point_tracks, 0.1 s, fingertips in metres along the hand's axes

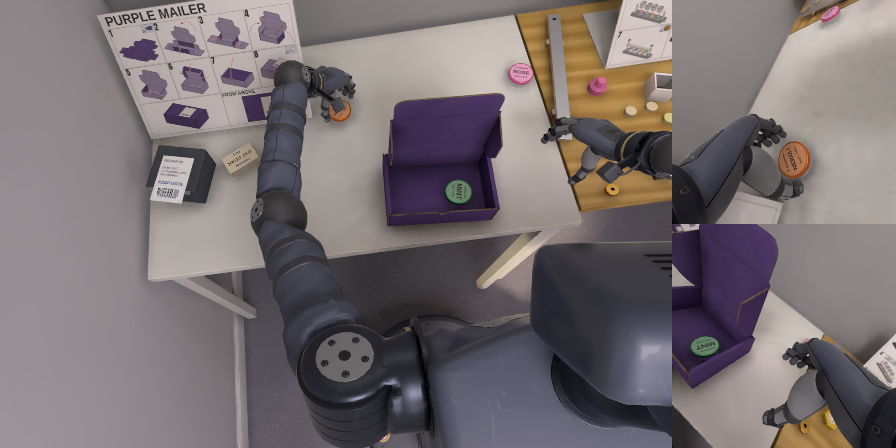R 452 -132 882, -12 31 94, -37 -89 25, 83, tips 15 -3 124, 21 96 125, 3 95 125, -13 97 122, -28 97 106. L 4 -291 1077, 8 35 93, -61 76 -23, 71, tips 15 -5 125, 21 -91 126, 4 -90 126, -13 -91 122, -28 -90 109. Base. Camera 1772, -8 -34 -94
0: (601.2, 126.4, 0.768)
1: (573.1, 179.8, 0.869)
2: (547.3, 135.9, 0.894)
3 thumb: (0.015, -0.003, 0.124)
4 index: (0.021, 0.096, 0.125)
5 middle: (0.003, 0.095, 0.125)
6 ring: (-0.013, 0.097, 0.122)
7 little: (-0.028, 0.097, 0.106)
10: (332.5, 71.6, 0.965)
11: (325.4, 117.3, 1.067)
12: (348.0, 91.6, 1.087)
13 thumb: (0.015, -0.005, 0.125)
14 index: (0.021, -0.091, 0.126)
15 middle: (0.004, -0.090, 0.126)
16 ring: (-0.013, -0.091, 0.122)
17 little: (-0.028, -0.090, 0.109)
base: (0.000, 0.000, 0.000)

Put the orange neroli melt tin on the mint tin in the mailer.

0: (601.1, 126.2, 0.769)
1: (573.0, 179.5, 0.869)
2: (547.2, 135.7, 0.895)
3 thumb: (0.015, -0.002, 0.124)
5 middle: (0.004, 0.095, 0.125)
10: (333.4, 77.1, 0.982)
11: (327.0, 120.6, 1.085)
12: (347.8, 97.0, 1.104)
13 thumb: (0.015, -0.008, 0.125)
14 index: (0.021, -0.088, 0.126)
15 middle: (0.004, -0.085, 0.126)
16 ring: (-0.013, -0.087, 0.122)
17 little: (-0.027, -0.084, 0.109)
